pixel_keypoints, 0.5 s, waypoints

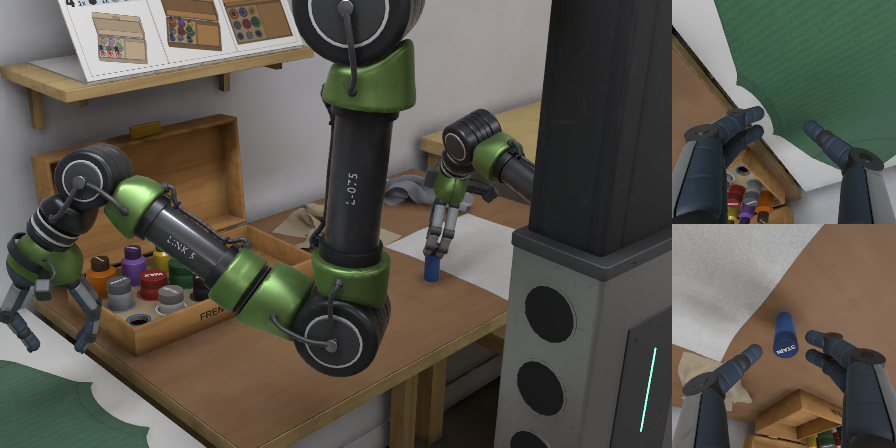R 176 32 1559, -22 90 38, -3 39 -92, 47, tips 0 -33 145, 12 31 147, -12 31 146. L -362 149 1120, -1 90 43, -99 6 -16, 43, tips 0 30 145, 12 -30 147, -12 -30 147. Base. Camera 1527, 1 -92 -39

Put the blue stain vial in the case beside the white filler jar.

R613436500594518497597536504t500506500i500494500m500496500 L210547500195672500249666500t500500500i500500500m500500500 B500500500
